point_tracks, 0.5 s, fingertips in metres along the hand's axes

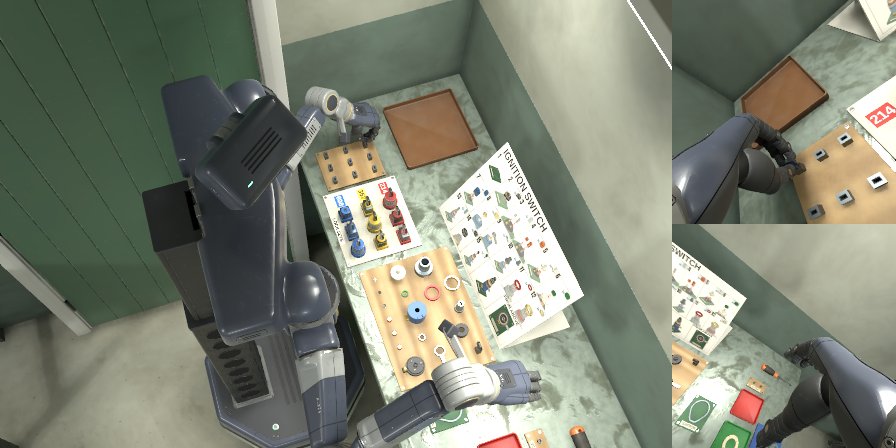R 300 301 1396, 2 44 90, 96 -27 11, 96, tips 15 -12 123, 21 106 124, 4 106 125, -13 107 122, -28 104 102. L 82 -242 2097, 2 43 90, -95 28 -11, 1, tips 15 -38 124, 23 -55 125, 6 -54 125, -10 -40 61, -21 -39 55. Base. Camera 1838, -2 -44 -90
0: (508.7, 368.1, 1.288)
1: (467.2, 394.1, 1.389)
2: (525.3, 375.8, 1.402)
3 thumb: (0.015, -0.012, 0.123)
4 index: (0.021, 0.106, 0.124)
5 middle: (0.004, 0.106, 0.125)
6 ring: (-0.013, 0.107, 0.122)
7 little: (-0.028, 0.104, 0.102)
10: (365.0, 112.0, 1.988)
11: (360.8, 137.3, 2.095)
12: (368.0, 135.3, 2.098)
13 thumb: (0.015, -0.038, 0.124)
14 index: (0.023, -0.055, 0.125)
15 middle: (0.006, -0.054, 0.125)
16 ring: (-0.010, -0.040, 0.061)
17 little: (-0.021, -0.039, 0.055)
base: (0.000, 0.000, 0.000)

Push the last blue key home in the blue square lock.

0: (508.7, 368.0, 1.288)
1: (467.3, 394.1, 1.389)
2: (525.4, 375.8, 1.402)
10: (374.5, 112.3, 1.943)
11: (370.2, 138.3, 2.049)
12: (377.1, 136.3, 2.052)
13 thumb: (0.016, -0.049, 0.120)
14 index: (0.023, -0.049, 0.123)
15 middle: (0.006, -0.049, 0.122)
16 ring: (-0.009, -0.041, 0.057)
17 little: (-0.021, -0.040, 0.052)
